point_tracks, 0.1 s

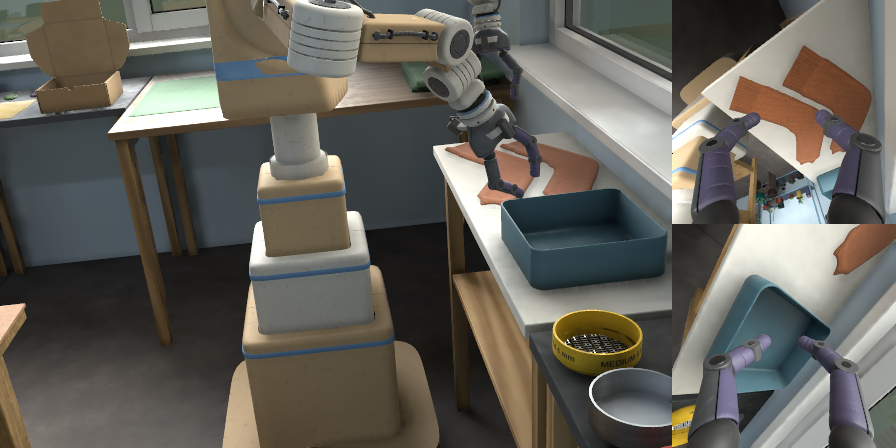R 312 -73 1275, 58 67 47, 61 -74 29, 31, tips 0 -24 146, 0 23 147. L 363 -296 1771, 13 97 18, 87 -3 -50, 65, tips 0 45 146, 0 -36 147. Base. Camera 922, -10 -91 -40
0: (488.5, 126.4, 1.220)
1: (515.9, 190.1, 1.268)
2: (532.4, 168.0, 1.283)
3: (0.000, -0.024, 0.146)
4: (0.000, 0.023, 0.147)
10: (488.2, 40.8, 1.750)
11: (511.5, 92.0, 1.750)
12: (475.6, 96.0, 1.792)
13: (0.000, 0.045, 0.146)
14: (0.000, -0.036, 0.147)
base: (0.000, 0.000, 0.000)

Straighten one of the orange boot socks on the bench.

0: (497.2, 121.8, 1.235)
1: (525.3, 183.3, 1.286)
2: (535.2, 161.3, 1.309)
10: (493.5, 47.8, 1.761)
11: (516.0, 97.6, 1.768)
12: (486.6, 102.8, 1.784)
13: (0.000, 0.038, 0.147)
14: (0.000, -0.023, 0.147)
